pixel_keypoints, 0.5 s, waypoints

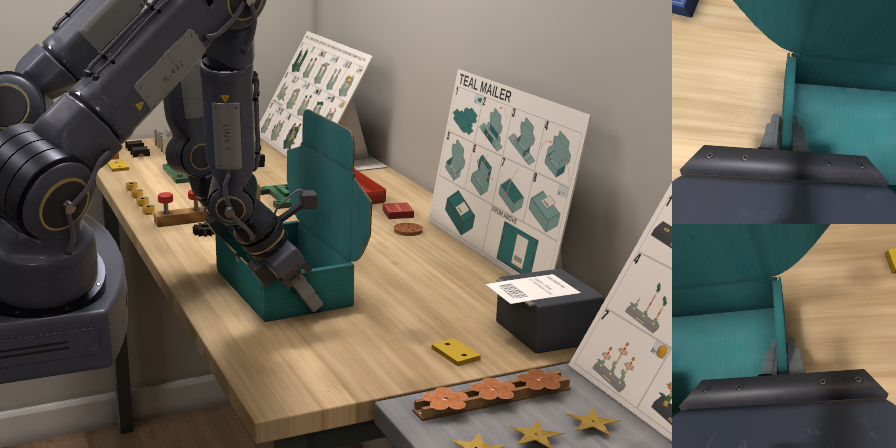R -38 118 1551, 50 72 49, 41 30 -86, 9. L -131 51 1747, 48 74 47, 40 29 -87, 13. Base. Camera 640, 0 -95 -33

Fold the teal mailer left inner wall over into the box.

R435529500473608498477615502 L390465500428546501423538499 B500500500
